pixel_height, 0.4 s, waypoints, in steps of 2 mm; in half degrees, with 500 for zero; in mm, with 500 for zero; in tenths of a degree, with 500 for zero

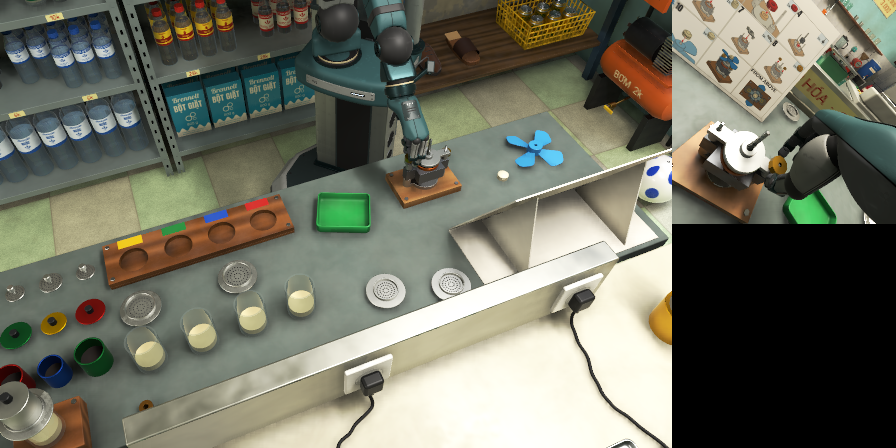R 165 868 874, 0 100 0, 30 0 -96, 16, tips 14 25 124, 15 68 125, 7 43 74. Base. Camera 1784, 0 79 62, 100 0 0

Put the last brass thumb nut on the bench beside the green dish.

R410155458500500500493t501505500i500497500m500500500 B500500500
